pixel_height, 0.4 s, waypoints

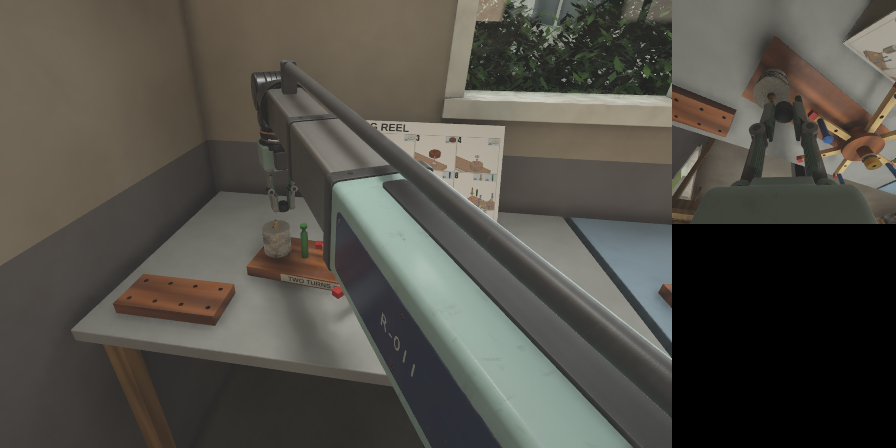R -114 346 709, 1 100 0, 93 -1 37, 22. Base. Camera 494, 0 49 87, 100 0 0

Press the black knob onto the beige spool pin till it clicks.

R272202146500500501488 B500500500
